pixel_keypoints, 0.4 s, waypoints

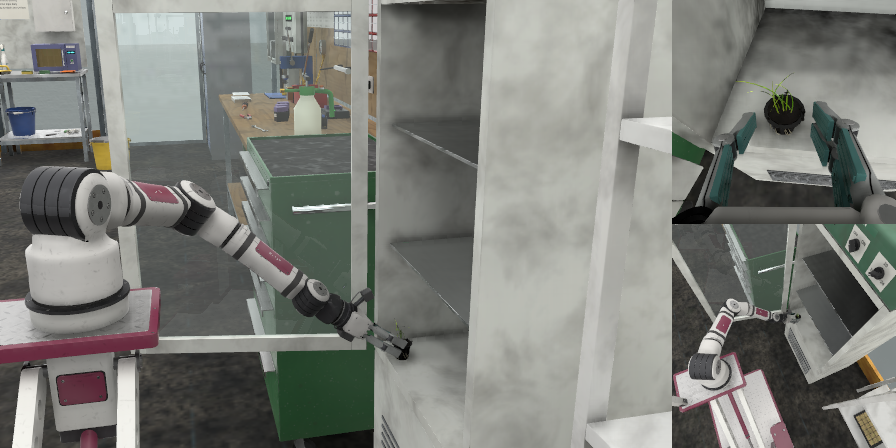R 137 287 1682, 79 47 38, 29 26 -92, 63. Camera 814, -1 -96 -29

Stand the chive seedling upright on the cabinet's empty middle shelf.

R527646506558665506571686506
